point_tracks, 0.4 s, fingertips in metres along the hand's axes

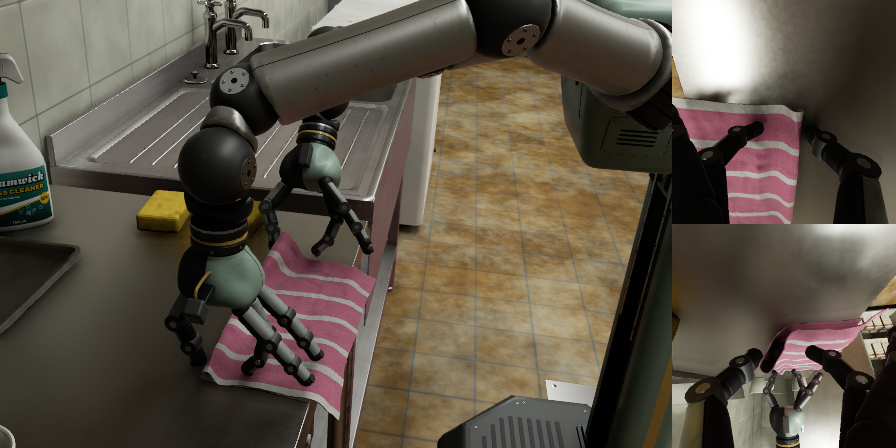R -57 25 1033, -17 96 -24, 98 13 -18, 45, tips 0 -32 145, 23 101 130, 0 31 147, -23 102 130. L -128 152 808, -4 90 44, -98 -13 18, 42, tips 0 30 145, 23 -103 129, 0 -29 147, -23 -102 129. Camera 529, 4 -89 -45
0: (310.9, 163.1, 1.061)
1: (274.4, 237.4, 1.039)
2: (317.9, 243.6, 1.027)
3 thumb: (0.000, -0.032, 0.145)
4 index: (0.023, 0.101, 0.130)
5 middle: (0.000, 0.031, 0.147)
6 ring: (-0.023, 0.102, 0.130)
10: (219.4, 264.6, 0.756)
11: (196.5, 352.1, 0.814)
12: (248.3, 361.2, 0.803)
13 thumb: (0.000, 0.030, 0.145)
14 index: (0.023, -0.103, 0.129)
15 middle: (0.000, -0.029, 0.147)
16 ring: (-0.023, -0.102, 0.129)

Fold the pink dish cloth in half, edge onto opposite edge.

0: (310.9, 162.5, 1.061)
1: (274.2, 236.8, 1.038)
2: (318.1, 243.0, 1.027)
3 thumb: (0.000, -0.033, 0.145)
4 index: (0.023, 0.103, 0.129)
6 ring: (-0.023, 0.102, 0.129)
10: (218.5, 263.3, 0.755)
11: (194.1, 350.6, 0.814)
12: (249.0, 360.3, 0.802)
13 thumb: (0.000, 0.032, 0.145)
14 index: (0.023, -0.102, 0.129)
15 middle: (0.000, -0.031, 0.146)
